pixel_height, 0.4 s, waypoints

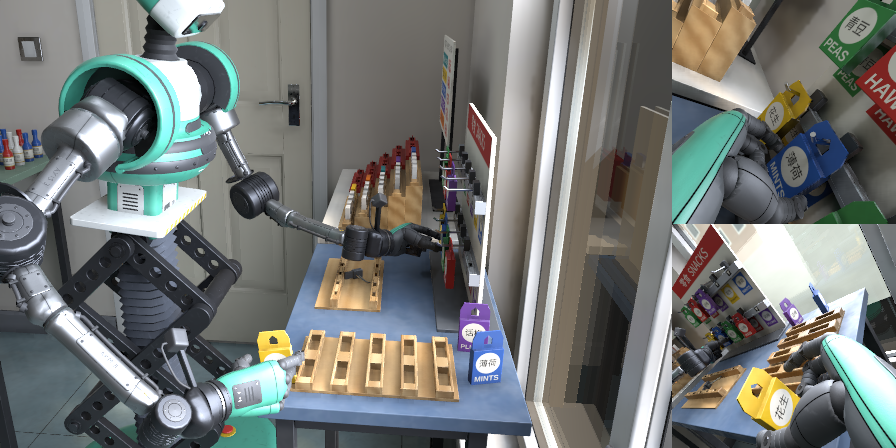R -98 526 851, 10 24 97, 99 -13 -7, 47, tips 15 4 124, 15 89 126, 6 44 74, -10 40 66, -21 39 60. L 244 513 1322, 97 24 -10, -10 -1 -100, 30, tips 15 -16 124, 15 -77 125, 6 -45 63, -10 -42 56, -22 -42 51. Base. Camera 583, 0 33 94, 100 0 0

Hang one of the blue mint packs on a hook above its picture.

R274354053500500500501t500499500i500500500m500500500r500500499l500500499 L441243067500500500485t501485498i501514498m500501501r500500501l500500500 B500500500
